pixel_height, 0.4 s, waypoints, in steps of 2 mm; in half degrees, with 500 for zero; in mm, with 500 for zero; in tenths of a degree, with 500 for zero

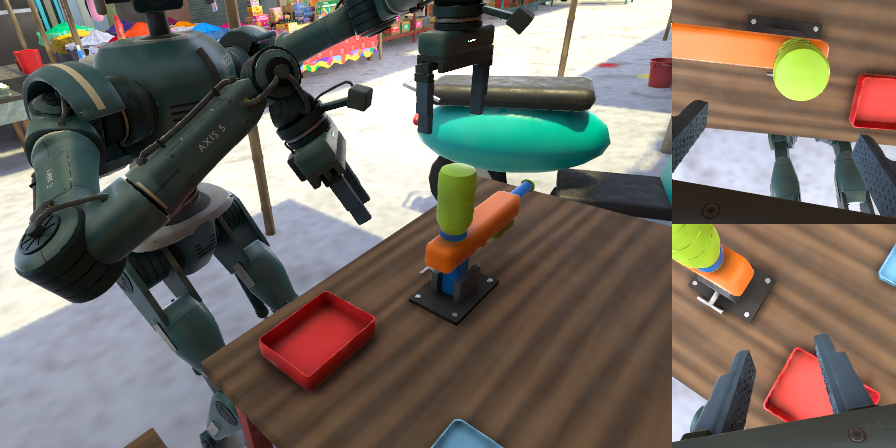R 14 287 541, 49 87 -2, -3 -1 -100, 46. L 162 200 648, 0 100 0, -78 0 -62, 110. Base. Camera 1313, -4 50 86, 100 7 0

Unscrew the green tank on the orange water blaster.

R360204513 L451114557 B509476506
